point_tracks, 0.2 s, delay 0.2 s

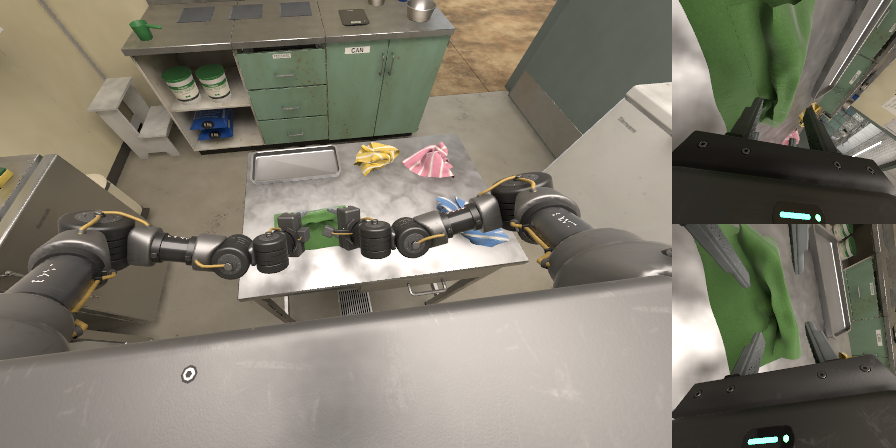R -11 -11 722, -49 -22 84, -8 -95 -30, 57. L -95 -1 715, 23 -31 92, -8 -95 -30, 57. Base. Head -7 60. Camera 1536, 0 -50 -87
0: (353.2, 229.1, 0.621)
1: (332.5, 231.4, 0.733)
2: (330.4, 207.3, 0.710)
10: (287.0, 236.9, 0.604)
11: (302.0, 210.3, 0.703)
12: (304.9, 234.5, 0.726)
base: (0.000, 0.000, 0.000)
head: (-0.122, 1.050)

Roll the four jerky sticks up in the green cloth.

0: (353.9, 221.0, 0.610)
1: (334.7, 230.6, 0.723)
2: (332.2, 204.2, 0.711)
10: (281.8, 228.6, 0.595)
11: (297.6, 207.5, 0.704)
12: (300.4, 234.1, 0.717)
